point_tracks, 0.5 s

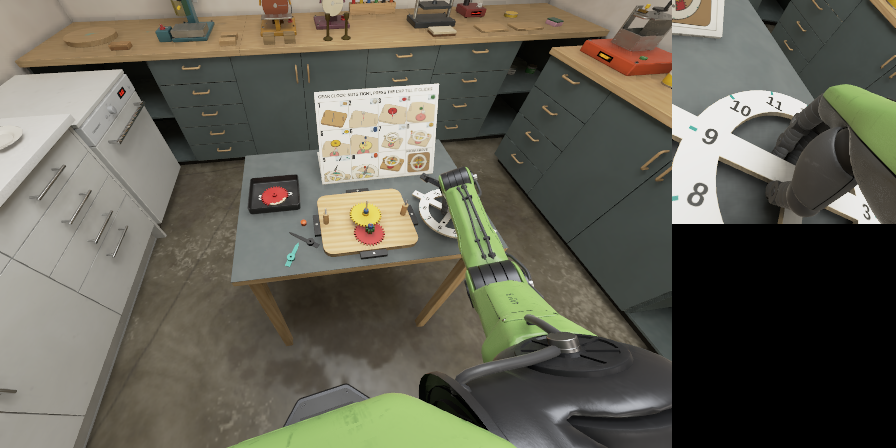R 363 -49 857, 0 61 79, 72 -55 43, 19, tips 15 32 124, 23 64 126, 6 67 125, -10 40 59. Base. Camera 669, 0 -61 -79
0: (459.7, 180.9, 0.762)
1: (442.7, 211.2, 0.849)
2: (449.1, 205.0, 0.865)
3: (0.015, 0.032, 0.124)
4: (0.023, 0.064, 0.126)
5: (0.006, 0.067, 0.125)
6: (-0.010, 0.040, 0.059)
base: (0.000, 0.000, 0.000)

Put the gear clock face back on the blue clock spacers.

0: (460.2, 178.7, 0.757)
1: (444.8, 208.5, 0.846)
2: (448.6, 204.6, 0.856)
3: (0.018, 0.056, 0.113)
4: (0.021, 0.049, 0.120)
5: (0.005, 0.055, 0.120)
6: (-0.011, 0.042, 0.056)
